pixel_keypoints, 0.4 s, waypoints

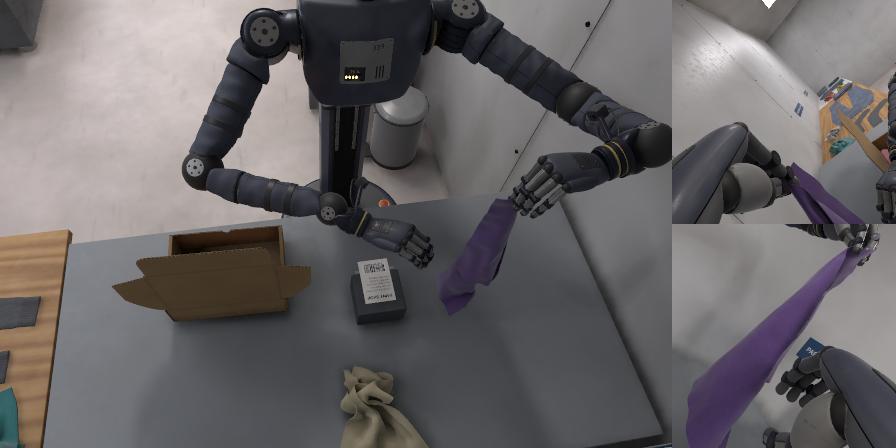R 185 69 1091, 61 64 47, 68 -11 -72, 36, tips 15 21 124, 21 72 125, 4 72 125, -13 73 121, -28 75 109. L 315 -43 838, -59 59 55, 76 18 62, 0, tips 11 -49 123, 22 -49 125, 2 -50 126, -12 -47 121, -28 -49 109. Base. Camera 1196, 3 -49 -87

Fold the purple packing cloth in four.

R556484512575547496596537504t500500500i500500500m500500500r500500500l500500500 L739391500t509468483i497520491m503511494r500500500l500500500 B500500500
